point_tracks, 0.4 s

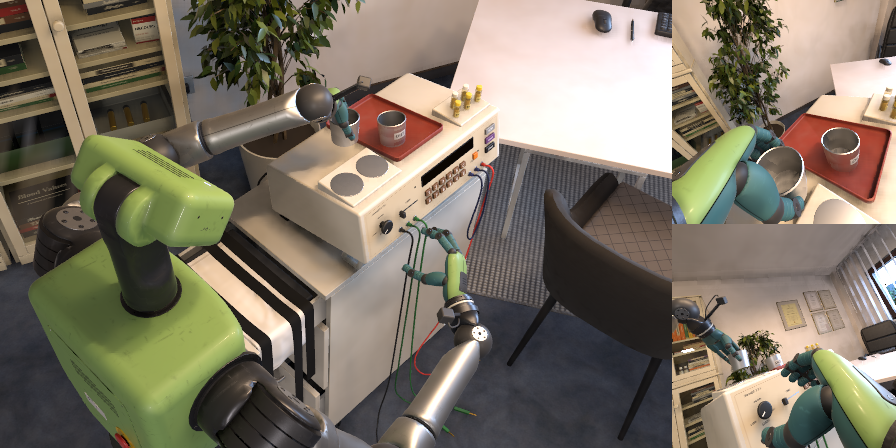R 170 56 1531, -70 -38 60, 48 -88 1, 70, tips 15 4 125, 21 89 126, 4 89 125, -12 90 122, -28 92 108. L 25 -221 1636, 38 51 77, 20 77 -61, 56, tips 15 -12 124, 21 -83 125, 4 -84 125, -13 -79 121, -28 -80 109. Camera 2125, 2 -67 -74
0: (463.8, 274.4, 1.459)
1: (406.8, 268.8, 1.531)
2: (427.6, 230.9, 1.531)
3: (0.015, 0.004, 0.125)
4: (0.021, 0.089, 0.126)
5: (0.004, 0.089, 0.125)
6: (-0.012, 0.090, 0.122)
7: (-0.028, 0.092, 0.108)
10: (324.8, 88.0, 1.543)
11: (349.9, 135.2, 1.612)
12: (342.6, 111.5, 1.659)
13: (0.015, -0.012, 0.124)
14: (0.021, -0.083, 0.125)
15: (0.004, -0.084, 0.125)
16: (-0.013, -0.079, 0.121)
17: (-0.028, -0.080, 0.109)

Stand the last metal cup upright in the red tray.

0: (463.7, 274.4, 1.459)
1: (406.6, 268.9, 1.531)
2: (427.6, 230.8, 1.532)
3: (0.015, 0.005, 0.125)
5: (0.004, 0.090, 0.125)
10: (335.0, 63.2, 1.625)
11: (358.7, 109.3, 1.689)
12: (355.9, 92.3, 1.730)
13: (0.016, -0.027, 0.123)
14: (0.021, -0.076, 0.125)
15: (0.004, -0.078, 0.124)
16: (-0.013, -0.077, 0.121)
17: (-0.027, -0.080, 0.109)
